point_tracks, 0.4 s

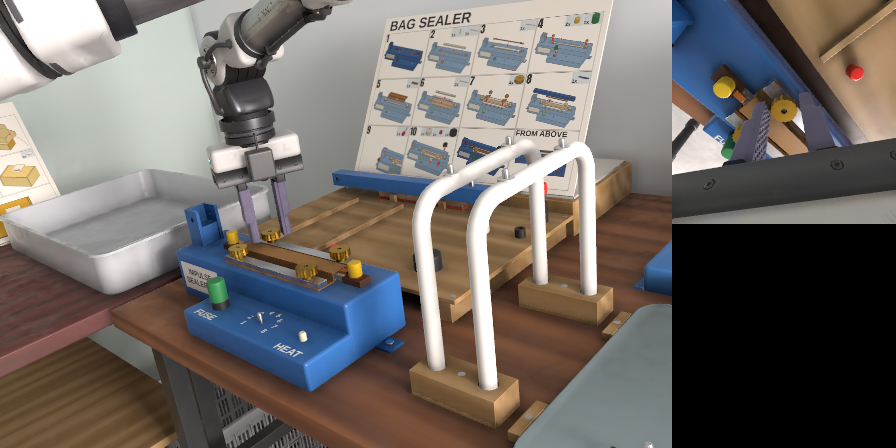R -88 6 821, 16 93 33, 94 -25 25, 31. Base. Camera 328, -15 -93 -33
0: (250.1, 139.3, 0.781)
1: (249.9, 232.6, 0.814)
2: (286.8, 223.0, 0.827)
base: (0.000, 0.000, 0.000)

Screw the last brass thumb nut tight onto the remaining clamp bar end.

0: (250.7, 139.4, 0.781)
1: (260.5, 235.3, 0.798)
2: (276.3, 221.1, 0.843)
